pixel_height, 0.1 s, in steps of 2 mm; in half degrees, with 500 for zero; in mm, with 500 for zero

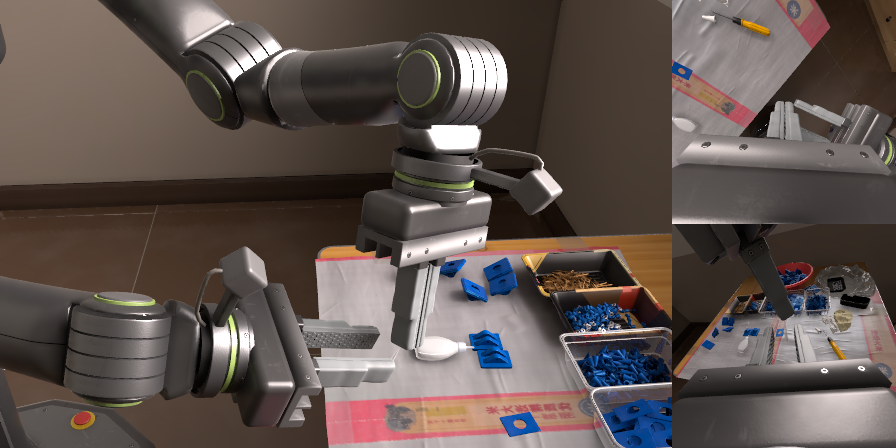R 28 408 436, 88 34 34, 31 13 -94, 26. L 61 389 443, -12 95 -28, -72 -28 -64, 0. Camera 1360, 0 54 84, 100 0 0

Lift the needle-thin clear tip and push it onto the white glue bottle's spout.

R371353476500500500494 L408331485500500500503
